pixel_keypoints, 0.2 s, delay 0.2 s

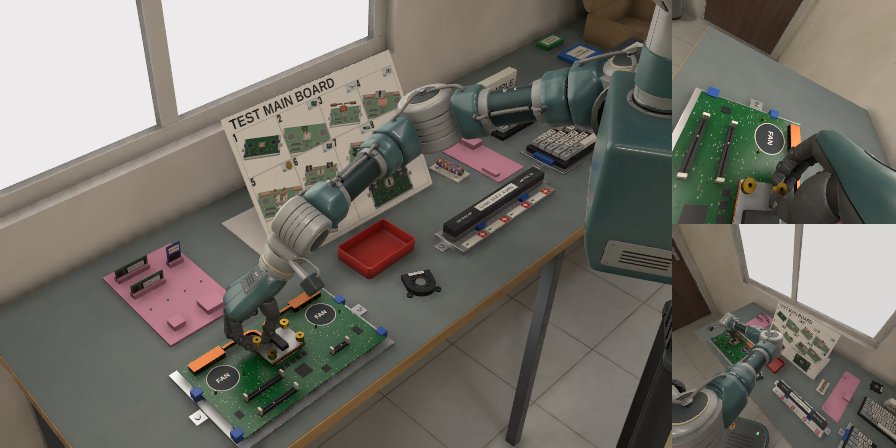R -129 189 1287, 8 76 64, -94 28 -21, 7, tips 16 35 123, 23 57 125, 6 57 125, -10 40 59, -21 40 53. Base. Camera 1802, 0 -78 -63

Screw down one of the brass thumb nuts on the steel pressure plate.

R409586507425672496415666507t501510497i499496498m499494498r500502498l500501499 B500500500
